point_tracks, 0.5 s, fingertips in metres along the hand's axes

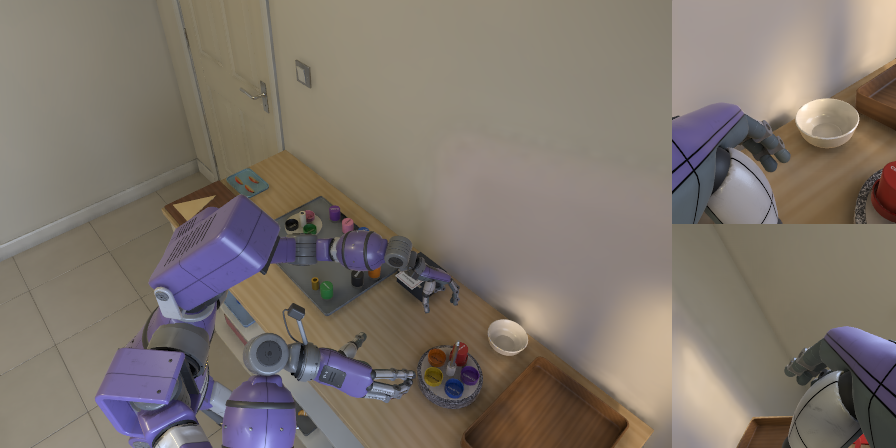R 88 242 910, 67 -6 74, 67 48 -57, 96, tips 15 -12 123, 21 106 124, 4 106 125, -13 107 122. L 305 235 1460, 16 92 36, -94 25 -23, 72, tips 15 -3 125, 24 -90 125, 7 -90 125, -10 -41 65. Base. Camera 1324, -2 -72 -69
0: (339.5, 374.6, 0.821)
1: (360.8, 336.6, 0.943)
2: (407.1, 376.7, 0.877)
3 thumb: (0.015, -0.012, 0.123)
4 index: (0.021, 0.106, 0.124)
5 middle: (0.004, 0.106, 0.125)
6 ring: (-0.013, 0.107, 0.122)
10: (436.1, 266.8, 1.417)
11: (425.5, 307.9, 1.449)
12: (453.5, 298.9, 1.471)
13 thumb: (0.015, -0.003, 0.125)
14 index: (0.024, -0.090, 0.125)
15 middle: (0.007, -0.090, 0.125)
16 ring: (-0.010, -0.041, 0.065)
base: (0.000, 0.000, 0.000)

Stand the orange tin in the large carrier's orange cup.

0: (339.5, 374.5, 0.822)
1: (360.8, 336.7, 0.943)
2: (407.1, 376.7, 0.878)
10: (406.3, 245.5, 1.480)
11: (404.7, 286.7, 1.508)
12: (424.9, 271.0, 1.551)
14 index: (0.023, -0.090, 0.125)
